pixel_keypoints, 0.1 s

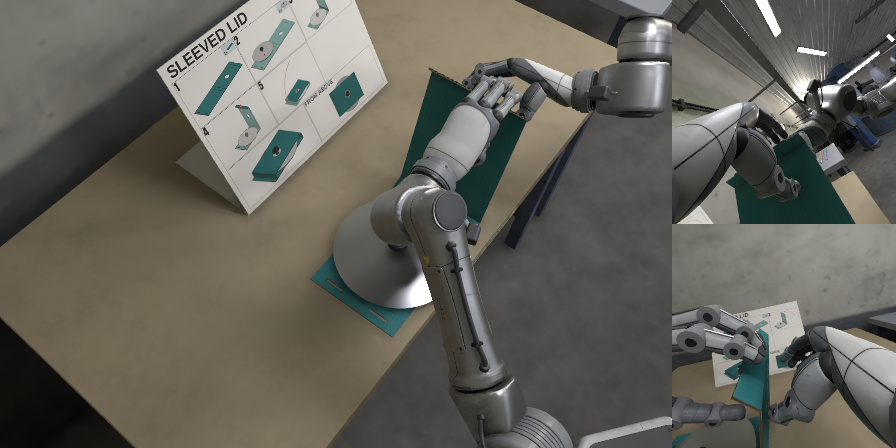R 232 -181 1017, -74 52 42, -43 -85 29, 69, tips 12 9 134, 25 93 135, 6 94 135, -11 94 131. L 244 -154 947, 52 -32 79, -30 80 52, 69, tips 12 -8 134, 25 -93 136, 6 -94 135, -11 -94 131. Base. Camera 1750, 0 -53 -85

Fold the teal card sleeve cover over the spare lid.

R704266492654371492625301493t500499500i501499500m500501500r500500500 L631361487643384490668309499t500500500i500500500m500500500r500500500 B500500500
